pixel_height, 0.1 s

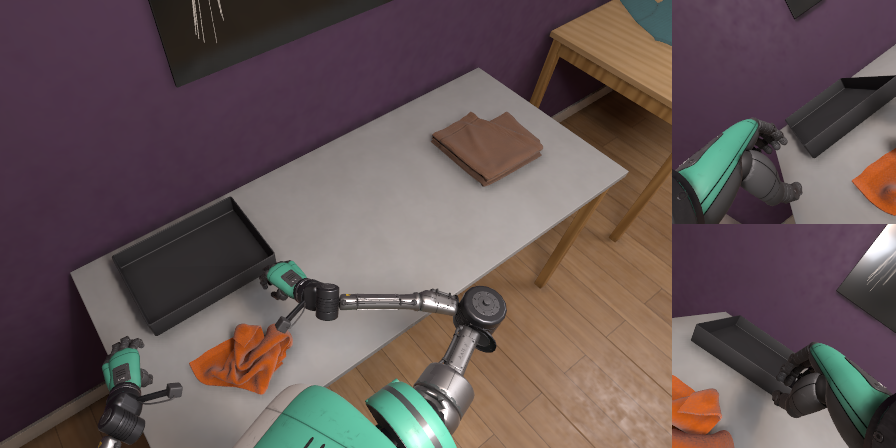R -165 1087 612, -36 91 23, -60 -41 68, 13, tips 15 32 124, 21 60 125, 4 61 125, -13 61 122, -28 64 109. L -440 1093 428, -8 91 41, 39 40 -83, 60, tips 15 -9 124, 21 -85 126, 4 -85 125, -13 -85 122, -28 -87 109. Base. Camera 1279, 0 80 60, 100 0 0

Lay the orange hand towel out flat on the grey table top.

R269290190501500501508t500494500i500507501m500506500r500507500l501506500 L143361182498499499492t500494500i500505500m500506500r500506500l500506500
